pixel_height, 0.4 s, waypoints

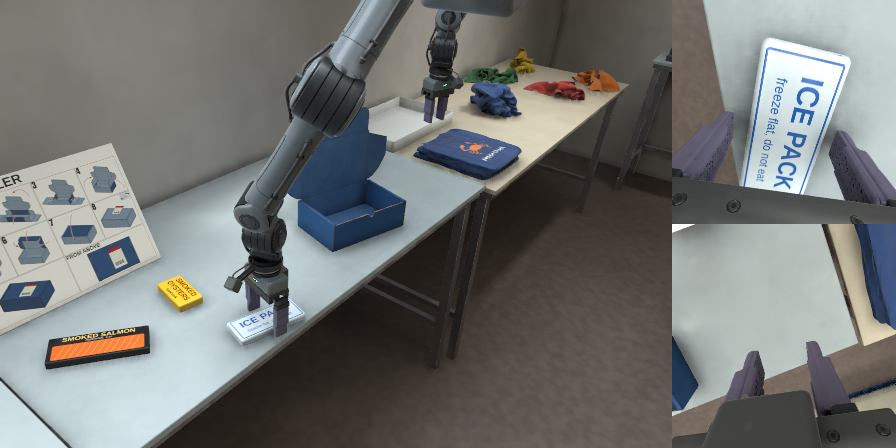R 337 595 1696, 0 100 0, 79 0 61, 44. L -107 795 949, 0 100 0, -63 0 78, 92. Base. Camera 818, 3 51 86, 100 -5 0

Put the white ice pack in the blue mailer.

R433116223500500500500 L266318016500500500496
